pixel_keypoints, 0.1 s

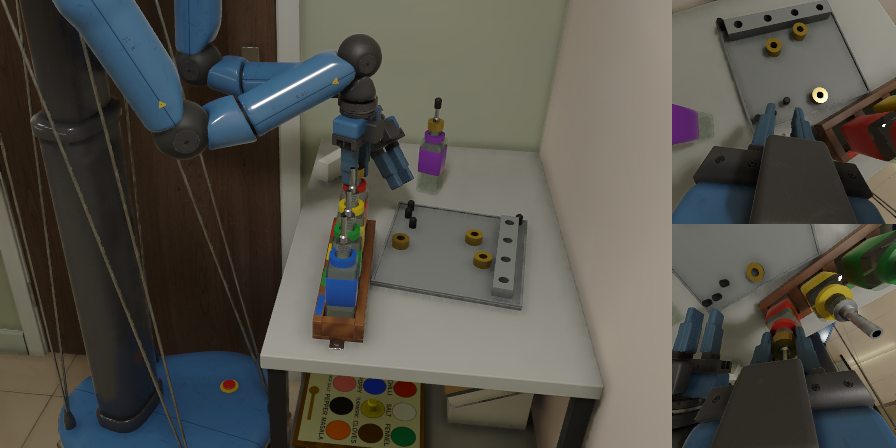R 35 -93 1337, -2 84 54, -50 46 -74, 33. L 130 -90 1456, 47 88 2, -69 38 -62, 26. Base. Camera 807, 2 -84 -54

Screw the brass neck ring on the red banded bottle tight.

R520334500527419493509428508 L535354500 B500500500
